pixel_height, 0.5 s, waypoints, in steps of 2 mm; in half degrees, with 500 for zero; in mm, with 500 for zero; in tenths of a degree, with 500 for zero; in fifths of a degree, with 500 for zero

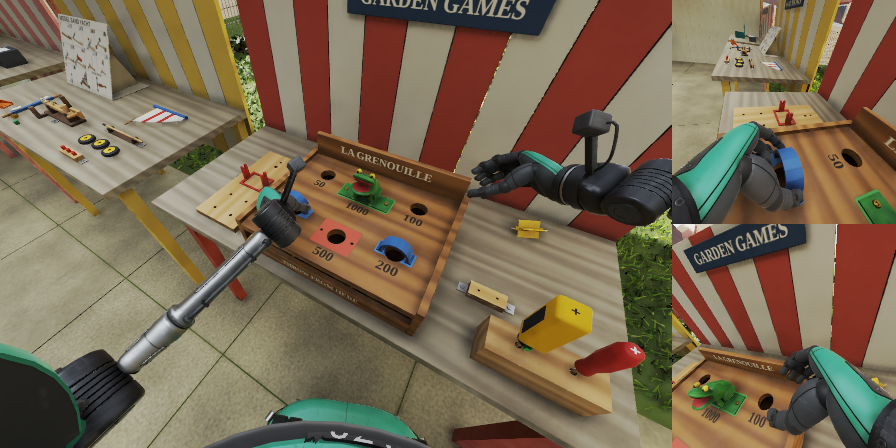R 272 331 388, -66 67 33, 45 0 89, 52, tips 15 14 124, 21 81 125, 4 80 125, -12 81 122, -27 83 109. L -111 445 455, 37 70 61, 85 0 -52, 42, tips 15 -8 125, 15 -84 125, 6 -45 63, -10 -43 56, -22 -41 51. Base. Head 8 45. Camera 1333, -1 76 65, 100 1 0

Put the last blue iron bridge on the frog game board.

R477181501500500500501t500500500i500500500m500500500r500500500l500500500 L293203439500500500485t501486500i501513499m500500500r500500500l501500501 B500500500 E500499
